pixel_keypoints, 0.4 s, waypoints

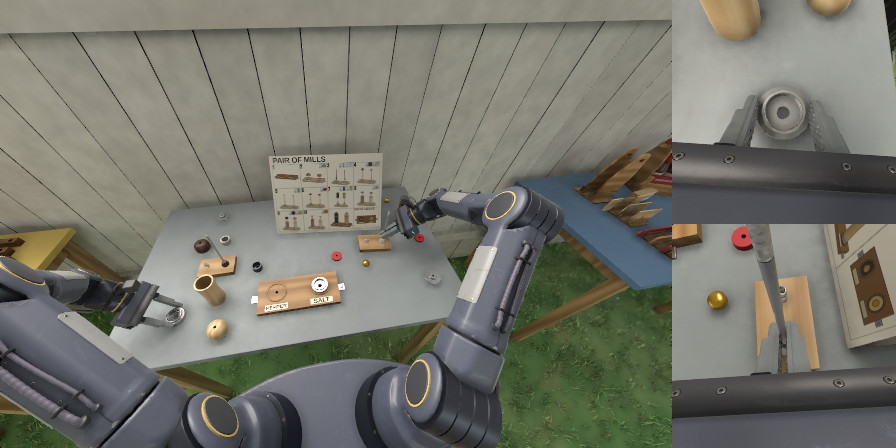R 178 39 831, -71 49 50, -3 -73 68, 4. L -486 271 667, 59 54 60, 2 73 -68, 49. Base. Camera 696, 0 -68 -73

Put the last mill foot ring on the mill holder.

R575490500547516504546512495 L284608444328645454338614447 B500500500
